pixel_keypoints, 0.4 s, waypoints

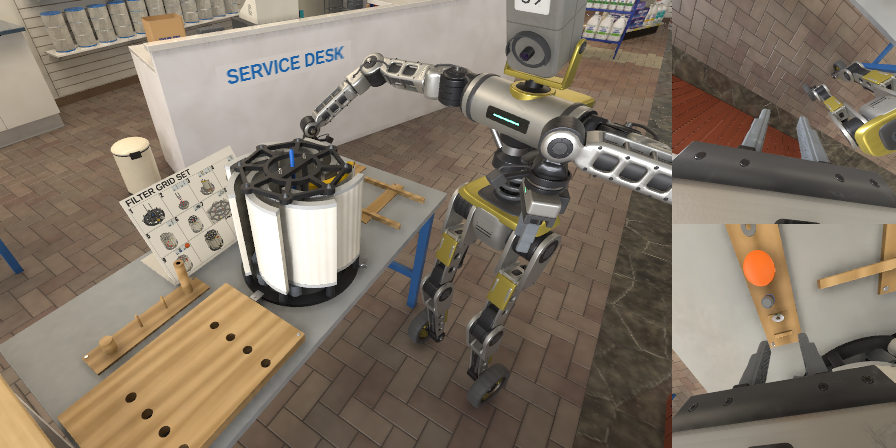R -89 -180 1479, 1 78 63, 79 38 -48, 40. L 361 27 745, 1 78 63, 29 -61 74, 39. Base. Camera 887, 0 -77 -63

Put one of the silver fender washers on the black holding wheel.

R476405531471441529483449530 L704442500683505500685534500 B500500500
